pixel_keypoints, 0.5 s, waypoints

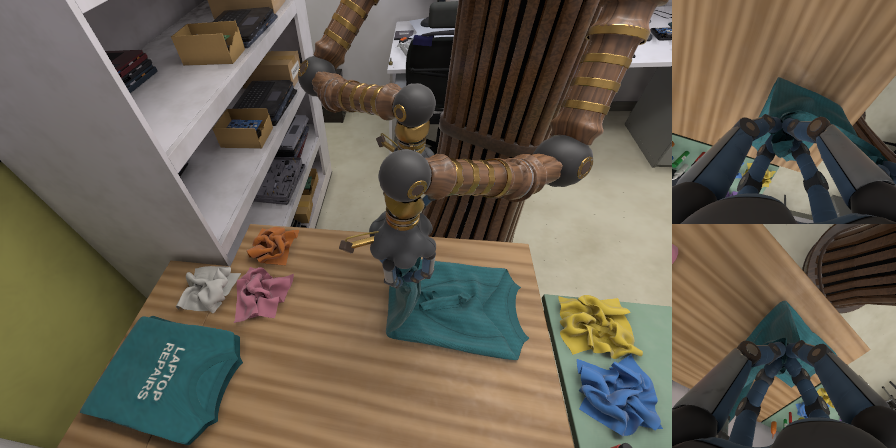R 185 -46 879, 11 67 74, 97 9 -23, 5, tips 0 -10 179, 11 5 180, -2 15 176, -15 -1 172. L 141 109 746, 11 66 74, -85 -32 42, 5, tips 0 10 179, 14 -3 180, -1 -15 175, -16 -1 179. Base. Camera 1699, -11 -66 -74

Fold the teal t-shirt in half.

R565418504560471503567471505t500521487i467495477m502478485r514501491 L555521504551569502559574505t500479487i467503477m501521486r531502479 B492513499
